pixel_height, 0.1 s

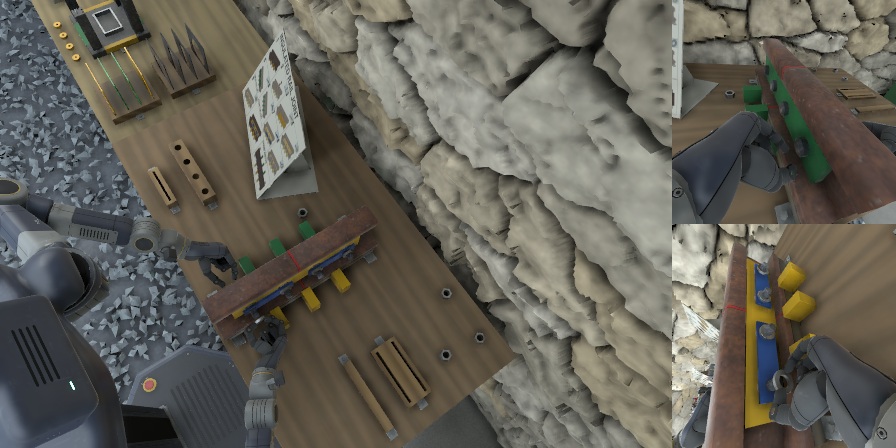R -124 1207 250, -56 1 83, 72 50 48, 16, tips 17 25 107, 17 67 108, 6 45 63, -10 43 56, -22 42 51. L -211 1197 353, 39 71 -59, -83 0 -56, 9, tips 15 -30 124, 15 -64 125, 6 -43 74, -10 -40 66, -21 -39 60. Base. Camera 1286, 6 91 40, 100 -7 0

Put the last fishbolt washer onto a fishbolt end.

R257318078499500500485t500512496i504483490m500500500r500500500l500500500 L227278089500500500501t500500501i500500500m500500500r500500500l500501499 B500500500
